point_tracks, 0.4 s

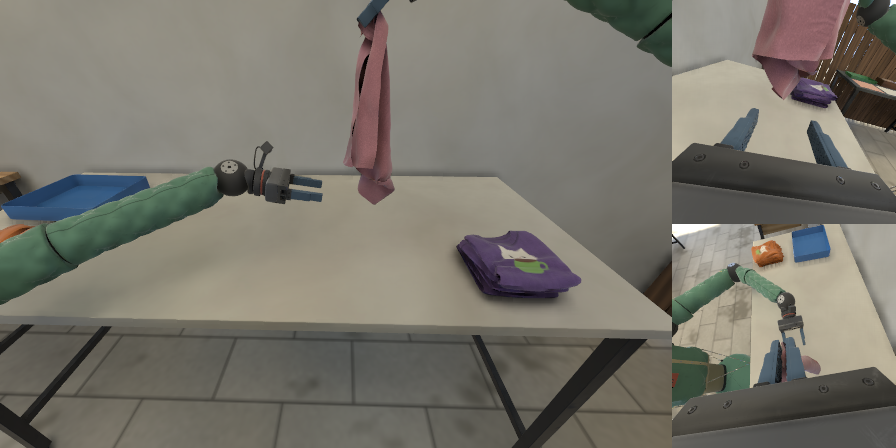R 54 -378 496, -71 62 34, -6 -53 85, 8. L -47 -86 683, 98 12 14, 6 53 -85, 69. Base. Camera 442, 0 -85 -53
0: (417.2, -45.6, 0.455)
1: (365.5, 16.2, 0.484)
2: (363.3, 18.0, 0.508)
10: (268.1, 182.3, 0.666)
11: (316.3, 196.9, 0.645)
12: (316.4, 182.1, 0.720)
base: (0.000, 0.000, 0.000)

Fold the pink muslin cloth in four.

0: (417.9, -46.0, 0.455)
1: (366.1, 16.0, 0.485)
2: (364.0, 17.6, 0.507)
10: (287.1, 185.7, 0.676)
11: (335.2, 200.1, 0.655)
12: (333.4, 185.2, 0.731)
